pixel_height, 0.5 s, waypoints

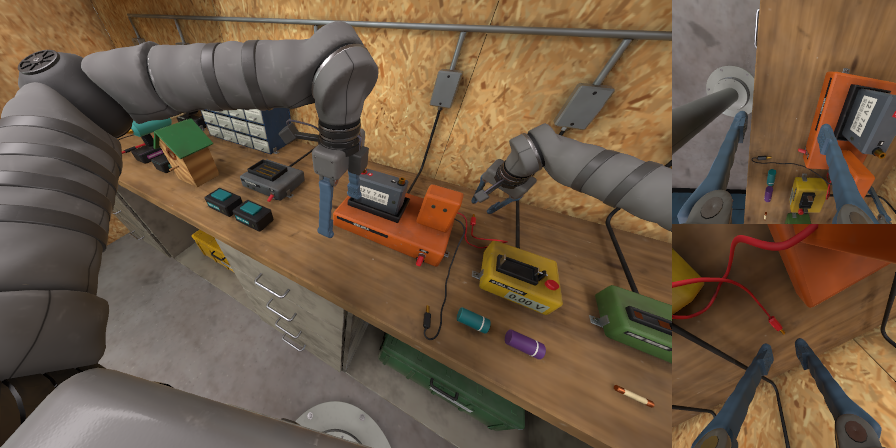R 457 437 533, 20 89 40, -67 -18 72, 36. L 11 313 358, 3 100 8, 50 -9 86, 110. Camera 530, 0 70 71, 100 0 0

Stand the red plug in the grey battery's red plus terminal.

R481207074496458477500
